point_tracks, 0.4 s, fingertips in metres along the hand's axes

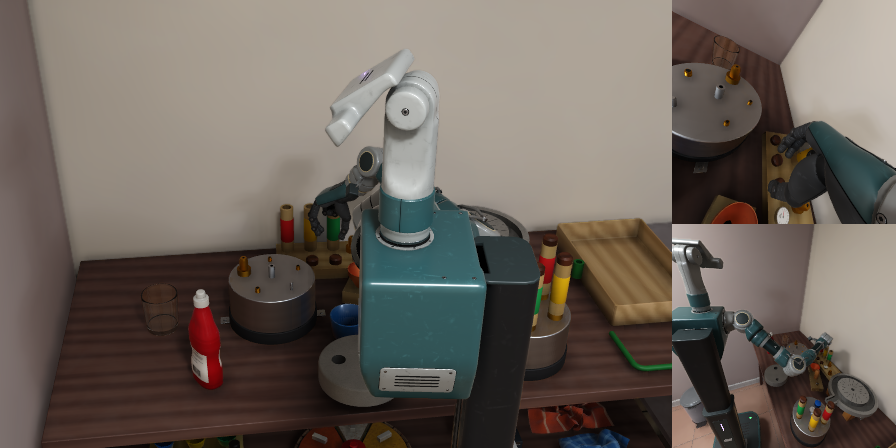R -13 18 1990, -2 86 50, -92 -22 34, 41, tips 15 19 125, 24 75 125, 6 75 125, -10 40 66, -21 39 60. Base. Camera 2010, 1 -86 -51
0: (330.2, 185.3, 1.930)
1: (341.4, 233.6, 1.980)
2: (317.6, 227.9, 2.000)
3 thumb: (0.015, 0.019, 0.125)
4 index: (0.024, 0.075, 0.125)
5 middle: (0.006, 0.075, 0.125)
6 ring: (-0.010, 0.040, 0.066)
7 little: (-0.021, 0.039, 0.060)
base: (0.000, 0.000, 0.000)

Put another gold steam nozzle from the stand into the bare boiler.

0: (368.0, 184.1, 1.982)
1: (377.0, 232.0, 2.029)
2: (355.6, 224.5, 2.058)
3 thumb: (0.015, 0.018, 0.124)
7 little: (-0.021, 0.039, 0.059)
